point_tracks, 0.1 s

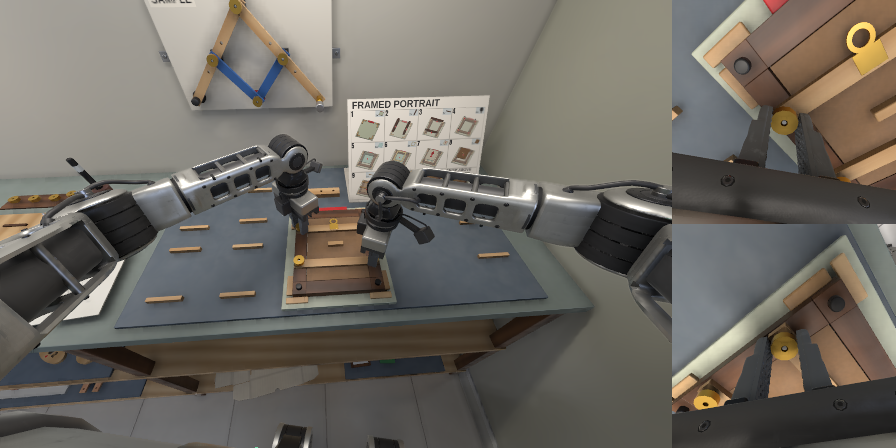R 89 74 561, 0 67 74, -37 69 -62, 25. L -93 5 623, 0 67 74, 69 54 -48, 24. Base. Head 6 48. Camera 526, 0 -67 -74
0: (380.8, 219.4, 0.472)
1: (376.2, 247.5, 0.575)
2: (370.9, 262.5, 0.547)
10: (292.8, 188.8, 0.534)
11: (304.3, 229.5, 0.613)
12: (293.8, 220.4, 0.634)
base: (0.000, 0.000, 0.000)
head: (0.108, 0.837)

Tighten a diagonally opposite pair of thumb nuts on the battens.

0: (380.9, 219.8, 0.471)
1: (374.8, 251.8, 0.567)
2: (372.4, 258.6, 0.554)
10: (293.3, 188.5, 0.535)
11: (301.7, 226.8, 0.619)
12: (297.1, 222.4, 0.629)
head: (0.111, 0.837)
